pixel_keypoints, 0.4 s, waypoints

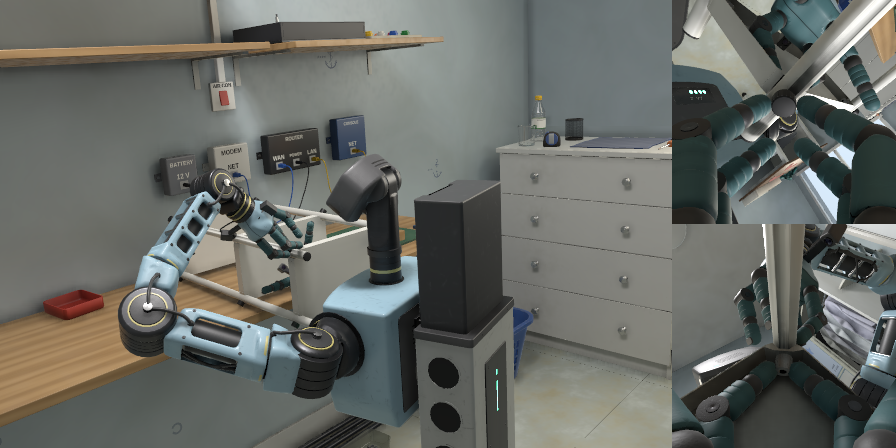R -95 74 1404, -26 -52 -81, -53 78 -34, 112, tips 18 -92 115, 19 92 115, -19 11 130, -19 -13 132. L -96 41 1353, 65 50 58, -7 -72 69, 17, tips 18 17 131, 19 -17 131, -19 -14 131, -19 16 131. Base. Camera 1346, -8 -97 -23

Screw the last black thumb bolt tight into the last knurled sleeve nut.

R472585501472514500440584501t500500500i500500500m500488495r500516493 L414486500455524493454535503t500482492i500528486m500526487r500472487 B500500500
